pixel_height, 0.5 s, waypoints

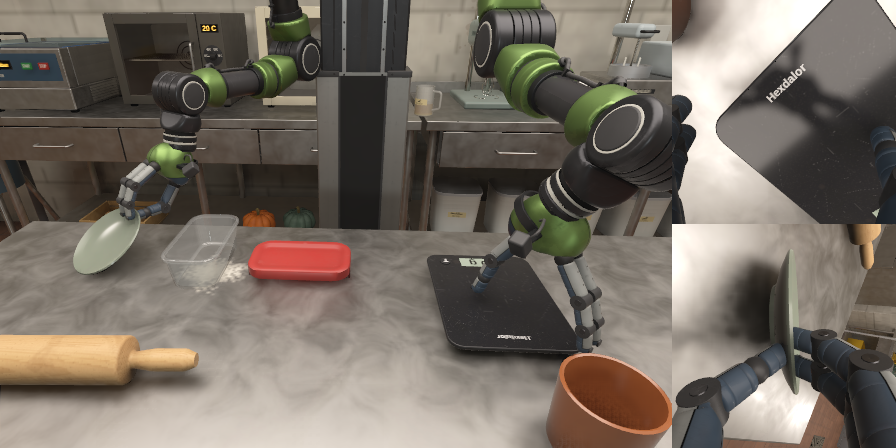R -369 319 654, -50 62 -61, -39 -79 -47, 0, tips 0 -5 144, 12 10 147, -12 9 146. L 250 337 408, -1 100 -9, -60 7 80, 126, tips 0 75 145, 12 -74 147, -12 -74 147. Camera 387, 0 46 89, 100 0 0

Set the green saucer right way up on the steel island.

R148230025500499500500t500516492i500480490m500480489 L528307050
